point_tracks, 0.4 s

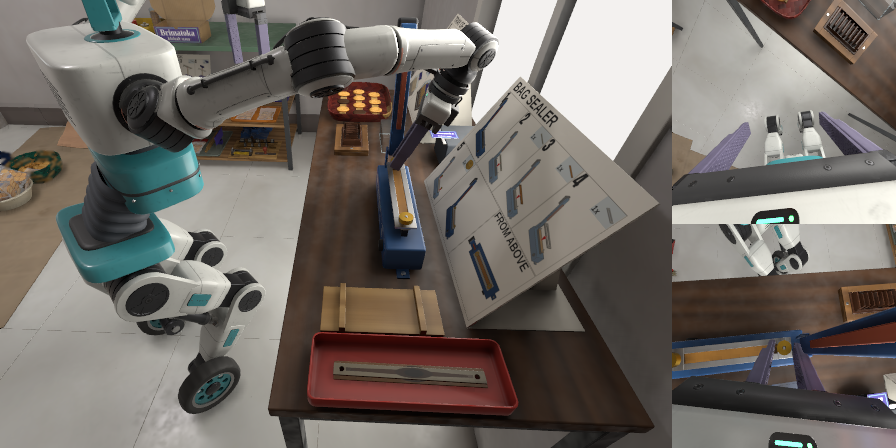R 140 -146 780, -39 62 69, 28 -63 72, 33. L -226 -426 927, -1 75 66, 67 49 -56, 128. Base. Camera 504, 1 -75 -66
0: (427.8, 113.3, 0.697)
1: (395.6, 163.9, 0.761)
2: (399.1, 152.2, 0.799)
10: (242.8, 11.3, 0.848)
11: (265.8, 70.1, 0.886)
12: (236.1, 56.8, 0.968)
base: (0.000, 0.000, 0.000)

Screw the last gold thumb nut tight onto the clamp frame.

0: (423.7, 117.5, 0.683)
1: (392.2, 161.0, 0.770)
2: (401.7, 155.1, 0.789)
10: (242.8, 11.3, 0.848)
11: (265.9, 70.1, 0.886)
12: (236.2, 56.8, 0.968)
